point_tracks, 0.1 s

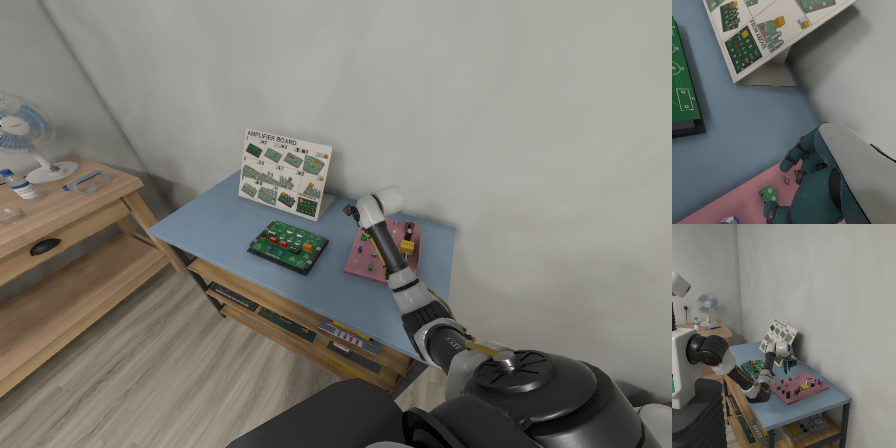R 91 16 792, -1 73 68, -26 -66 70, 21, tips 15 22 124, 15 72 125, 7 43 74, -10 40 66, -21 39 59. Base. Head -26 41. Camera 636, 1 -73 -68
0: (364.2, 200.2, 0.710)
1: (362.7, 231.4, 0.777)
2: (358.8, 223.6, 0.806)
3: (0.015, 0.022, 0.124)
4: (0.015, 0.072, 0.125)
5: (0.007, 0.043, 0.074)
6: (-0.010, 0.040, 0.066)
7: (-0.021, 0.039, 0.059)
base: (0.000, 0.000, 0.000)
head: (-0.450, 0.720)

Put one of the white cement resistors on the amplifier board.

0: (382.1, 198.0, 0.722)
1: (377.4, 228.9, 0.789)
2: (376.0, 221.1, 0.819)
4: (0.015, 0.071, 0.125)
5: (0.006, 0.043, 0.074)
head: (-0.448, 0.721)
